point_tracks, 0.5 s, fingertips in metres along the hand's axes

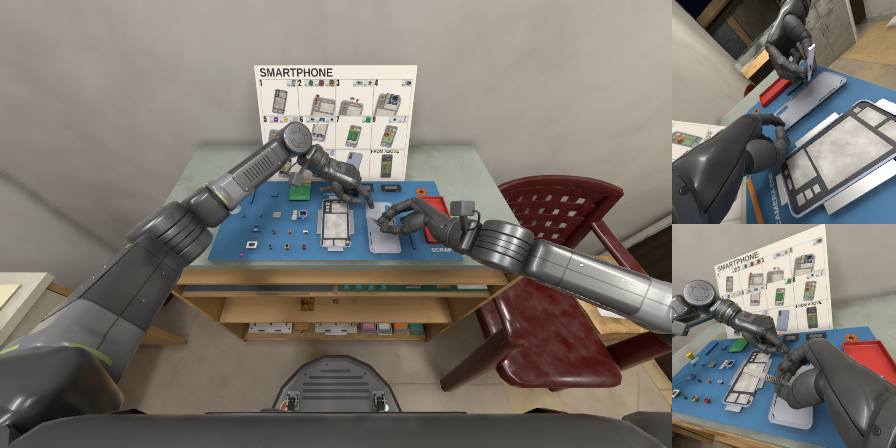R 112 2 535, -79 29 54, 10 -81 58, 3, tips 13 37 124, 24 55 125, 7 56 125, -10 43 56, -22 41 51. L 35 -57 650, 16 61 77, -98 3 18, 0, tips 32 -78 94, 29 -110 121, 5 -40 64, -10 -37 59, -22 -37 55. Base. Head 0 50. Camera 495, 0 -61 -79
0: (438.3, 206.1, 0.469)
1: (384.3, 227.8, 0.528)
2: (384.1, 219.7, 0.541)
3 thumb: (0.013, 0.037, 0.124)
4 index: (0.024, 0.055, 0.125)
5 middle: (0.007, 0.056, 0.125)
6 ring: (-0.010, 0.043, 0.056)
7 little: (-0.022, 0.041, 0.051)
10: (341.9, 167.7, 0.557)
11: (344.2, 202.4, 0.652)
12: (351.3, 202.1, 0.648)
13 thumb: (0.032, -0.078, 0.094)
14 index: (0.029, -0.110, 0.121)
15 middle: (0.005, -0.040, 0.064)
16 ring: (-0.010, -0.037, 0.059)
17 little: (-0.022, -0.037, 0.055)
base: (0.000, 0.000, 0.000)
head: (-0.002, 0.874)

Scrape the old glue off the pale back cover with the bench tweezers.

0: (430.1, 184.5, 0.508)
1: (380.7, 206.6, 0.567)
2: (380.5, 200.4, 0.579)
3 thumb: (0.017, 0.053, 0.118)
4 index: (0.022, 0.047, 0.122)
5 middle: (0.006, 0.048, 0.121)
6 ring: (-0.011, 0.043, 0.056)
7 little: (-0.021, 0.041, 0.051)
10: (342.3, 169.3, 0.560)
11: (343.7, 203.5, 0.655)
12: (350.8, 203.3, 0.652)
13 thumb: (0.033, -0.078, 0.094)
14 index: (0.028, -0.103, 0.124)
16 ring: (-0.010, -0.038, 0.059)
head: (-0.004, 0.872)
